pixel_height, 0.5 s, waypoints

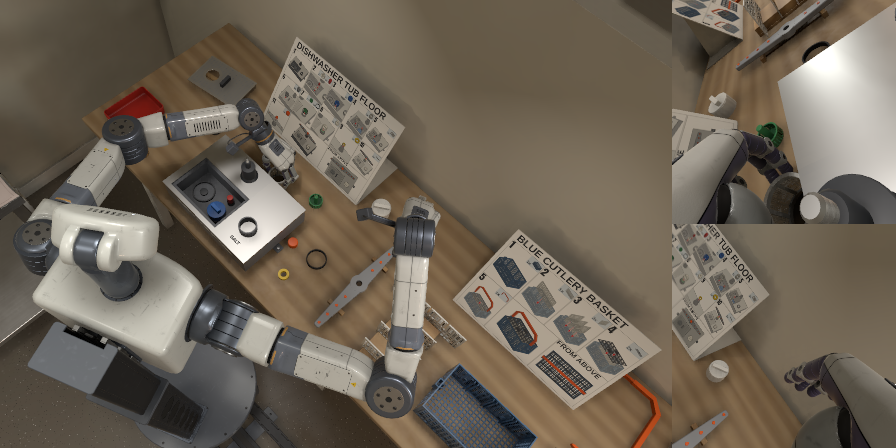R 238 1093 492, 0 100 0, 37 0 93, 96, tips 15 -12 123, 21 106 124, 4 106 125, -13 107 122, -28 104 102. L -59 1425 805, 0 100 0, -82 -1 57, 55, tips 15 -11 124, 24 -80 125, 6 -80 126, -10 -40 66, -21 -39 60. Base. Camera 1478, 7 91 41, 100 -8 0

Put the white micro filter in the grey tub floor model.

L278171068499500500483t501484498i499508500m500508498r500500495l501499495 B500500500
